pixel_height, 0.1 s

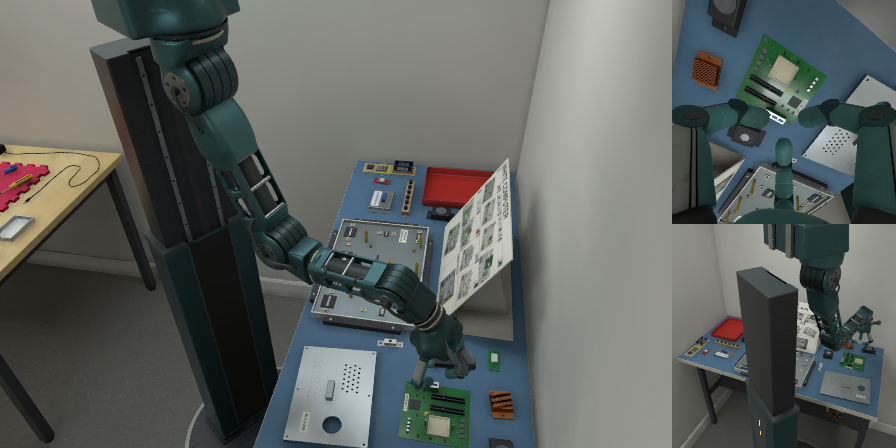R 155 892 642, 5 100 -5, -98 6 20, 32, tips 0 -25 136, 21 12 136, -21 12 136. Base. Camera 1043, -3 62 79, 100 5 0

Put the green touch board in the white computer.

R437377149500500500500t500500500i500500500m500500500 B537501532
